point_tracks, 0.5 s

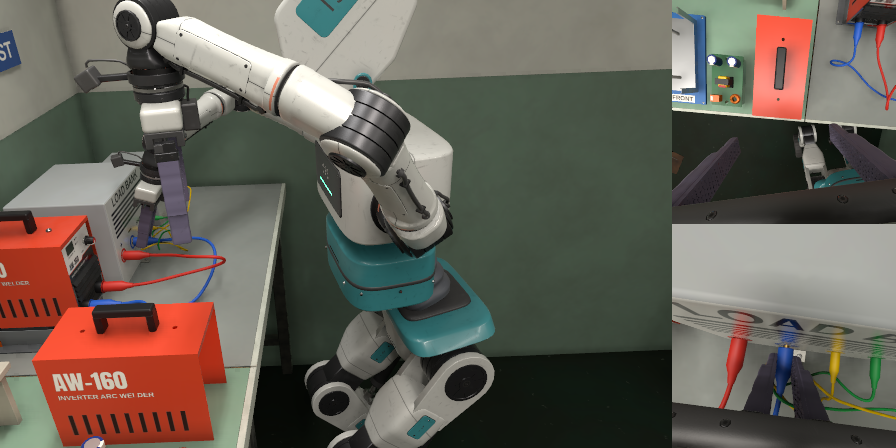R -466 38 1337, -29 85 43, -2 -46 89, 20. L -222 -16 789, 3 89 46, -25 -43 86, 128. Base. Camera 1484, -4 -89 -46
0: (150.1, 195.5, 1.285)
1: (140.4, 242.9, 1.319)
2: (145.2, 234.9, 1.355)
10: (165.5, 130.7, 0.735)
11: (179.3, 191.7, 0.853)
12: (180.4, 235.1, 0.725)
base: (0.000, 0.000, 0.000)

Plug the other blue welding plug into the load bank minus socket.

0: (142.7, 195.6, 1.285)
1: (133.6, 240.8, 1.328)
2: (136.2, 236.8, 1.346)
10: (164.5, 131.1, 0.735)
11: (178.5, 192.1, 0.853)
12: (179.5, 235.6, 0.726)
